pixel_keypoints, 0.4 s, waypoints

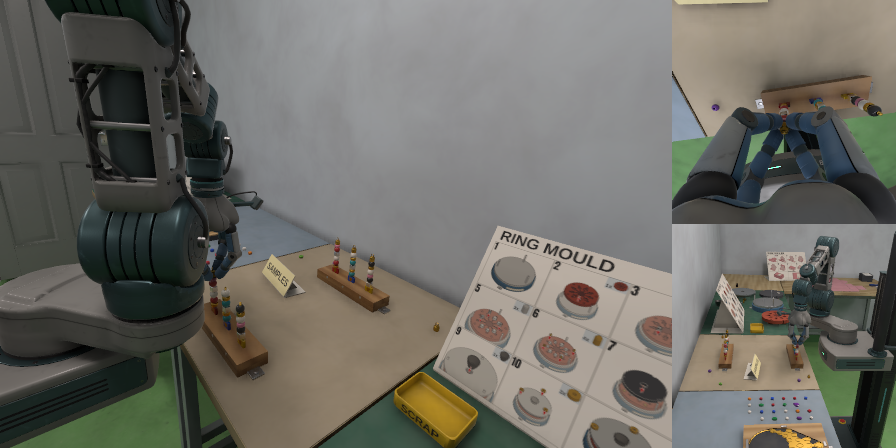R -256 93 670, -7 95 31, -22 29 -93, 13, tips 0 -16 157, 17 0 157, 0 16 158, -15 0 157. Base. Camera 442, 7 -95 -31

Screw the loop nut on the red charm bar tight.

R373482500379562491372568509t500504499i495500498m500495497r505500498 B500500500
